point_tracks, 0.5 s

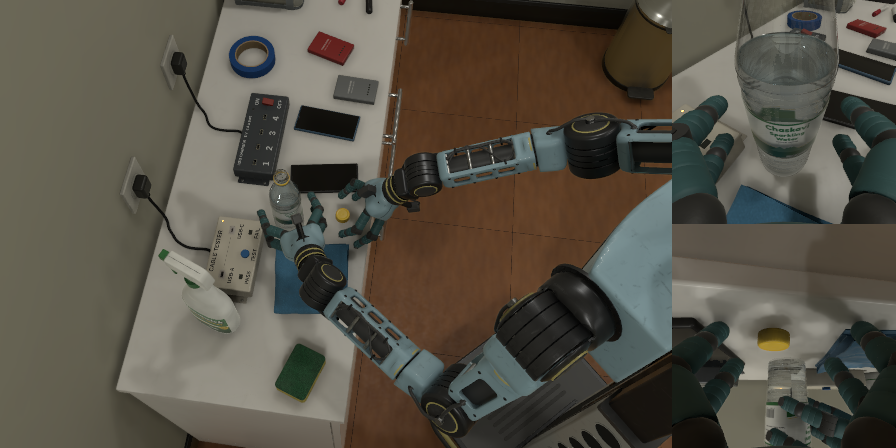R 31 -17 1435, -61 34 71, 1 90 -43, 96, tips 18 -51 130, 19 61 128, -19 45 131, -19 -45 131. L -96 -23 1376, -33 -62 72, 93 -34 14, 91, tips 18 54 131, 19 -53 131, -19 -54 131, -19 53 131. Camera 1314, -2 -43 -90
0: (386.9, 193.8, 1.350)
1: (348.8, 190.8, 1.460)
2: (349.9, 239.7, 1.411)
3: (0.018, -0.051, 0.130)
4: (0.019, 0.061, 0.128)
5: (-0.019, 0.045, 0.131)
6: (-0.019, -0.045, 0.131)
10: (305.3, 249.6, 1.290)
11: (313.4, 202.7, 1.384)
12: (262.2, 220.9, 1.369)
13: (0.018, 0.054, 0.131)
14: (0.019, -0.053, 0.131)
15: (-0.019, -0.054, 0.131)
16: (-0.019, 0.053, 0.131)

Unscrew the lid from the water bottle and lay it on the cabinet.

0: (391.2, 188.5, 1.328)
1: (352.3, 190.3, 1.434)
2: (353.3, 230.5, 1.394)
3: (0.018, -0.045, 0.131)
4: (0.019, 0.046, 0.131)
5: (-0.019, 0.046, 0.131)
10: (320.6, 301.0, 1.226)
11: (319.7, 247.8, 1.323)
12: (265.1, 278.8, 1.298)
13: (0.019, 0.059, 0.131)
14: (0.019, -0.060, 0.131)
15: (-0.019, -0.060, 0.131)
16: (-0.019, 0.059, 0.131)
